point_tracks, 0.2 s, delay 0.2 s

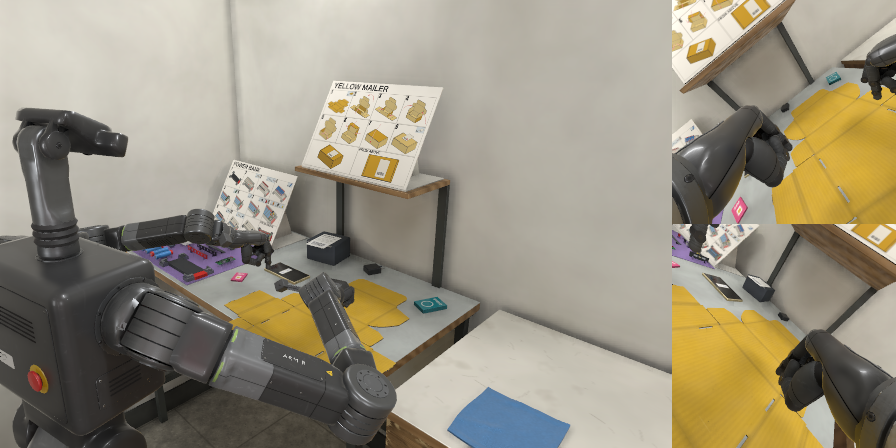R -10 226 1251, 4 75 66, 30 -64 71, 0, tips 21 44 81, 17 48 125, 6 44 75, -10 40 66, -22 38 60. L -192 116 1341, 34 83 45, -76 52 -39, 0, tips 21 -44 80, 18 -48 125, 6 -44 74, -10 -41 66, -22 -39 60. Base. Camera 720, 0 -94 -34
0: (328.8, 279.2, 1.172)
1: (329.8, 313.4, 1.244)
2: (332.2, 307.5, 1.258)
3: (0.021, 0.044, 0.081)
4: (0.017, 0.048, 0.125)
5: (0.006, 0.044, 0.075)
6: (-0.010, 0.040, 0.066)
7: (-0.022, 0.038, 0.060)
10: (247.4, 229.2, 1.287)
11: (262.6, 266.7, 1.337)
12: (268.5, 262.7, 1.345)
13: (0.021, -0.044, 0.080)
14: (0.018, -0.048, 0.125)
15: (0.006, -0.044, 0.074)
16: (-0.010, -0.041, 0.066)
17: (-0.022, -0.039, 0.060)
base: (0.000, 0.000, 0.000)

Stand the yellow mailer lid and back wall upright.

0: (328.0, 299.7, 1.169)
1: (333.7, 328.4, 1.251)
2: (336.7, 321.9, 1.263)
10: (262.0, 260.8, 1.317)
11: (280.8, 294.2, 1.369)
12: (286.4, 289.8, 1.374)
13: (0.022, -0.044, 0.080)
14: (0.017, -0.049, 0.125)
